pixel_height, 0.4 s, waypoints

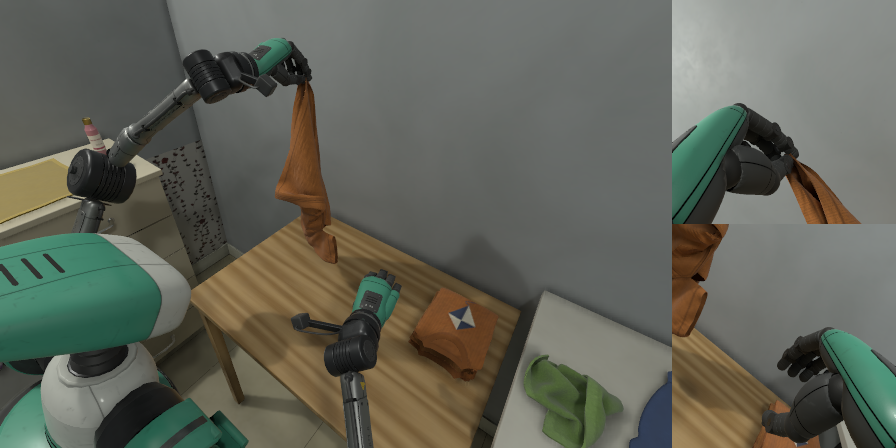R 94 558 441, 21 82 54, 31 -58 76, 48, tips 15 15 125, 21 78 125, 4 78 125, -12 79 122, -27 81 109. L -69 188 723, 45 64 63, -36 77 -53, 0, tips 16 -51 120, 24 -58 126, 5 -54 125, -12 -49 122, -28 -52 109. Base. Camera 812, 2 63 78, 100 -3 0

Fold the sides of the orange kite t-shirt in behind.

R378304242494500503501t500500500i500501500m500500500r500500500l500500500 L316092605499488501500t504478487i495523490m500507496l500499500 B500500500
